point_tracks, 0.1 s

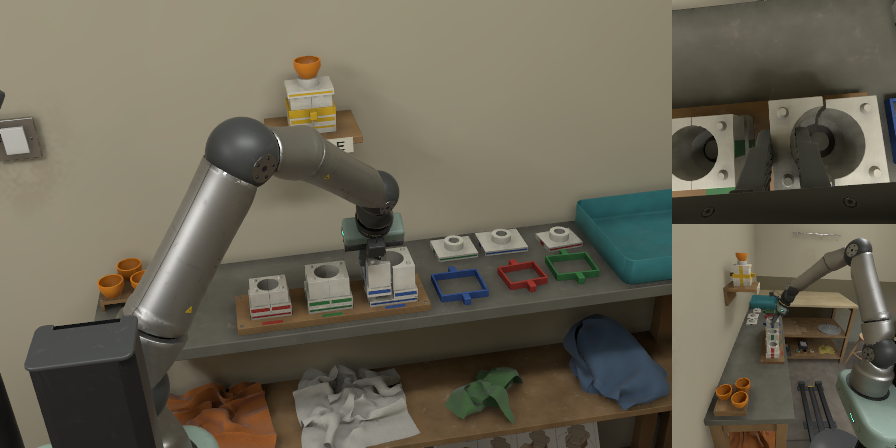R 66 67 1586, -2 55 84, 99 -11 10, 19. Base. Camera 936, -6 -87 -49
0: (372.4, 224.0, 1.485)
1: (358.9, 258.5, 1.584)
2: (378.4, 256.1, 1.588)
base: (0.000, 0.000, 0.000)

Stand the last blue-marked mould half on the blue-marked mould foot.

0: (373.4, 227.7, 1.488)
1: (362.7, 261.3, 1.587)
2: (377.7, 259.5, 1.590)
